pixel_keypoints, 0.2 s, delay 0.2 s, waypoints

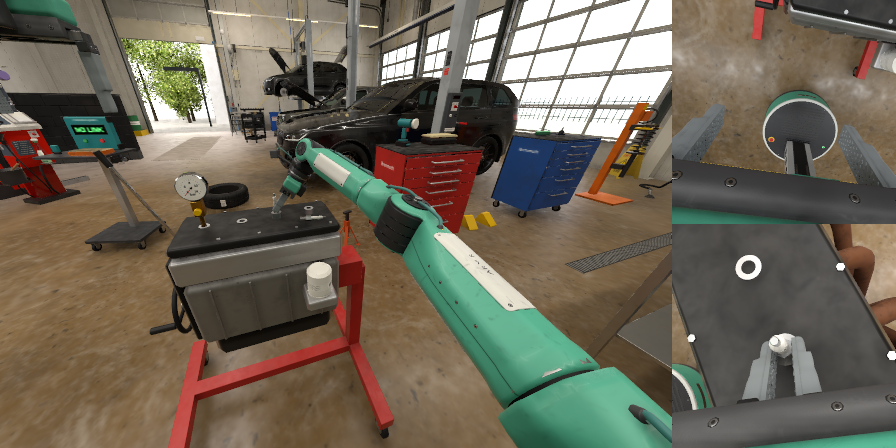R -193 -56 741, -57 74 36, -4 -46 89, 16. L -401 -172 320, 0 88 47, 95 -15 28, 110. Camera 336, 0 -88 -47

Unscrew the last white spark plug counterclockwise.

R459429499440477489443468514 L163150502277320502160320502
